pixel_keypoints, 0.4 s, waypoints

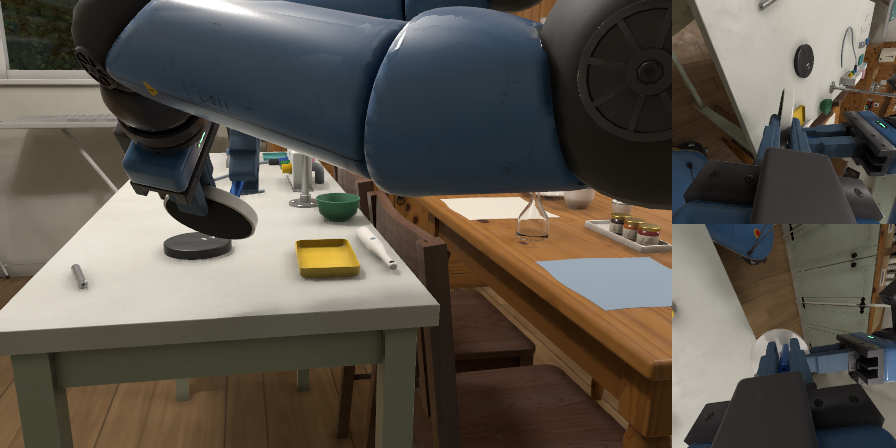R -99 -52 628, 4 91 -42, 6 -42 -90, 18. L -141 -31 587, -3 43 90, 22 -88 42, 15. Camera 266, 0 -97 -26

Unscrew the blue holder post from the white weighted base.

R419279469402430485414425519 L334347494364437491358461502
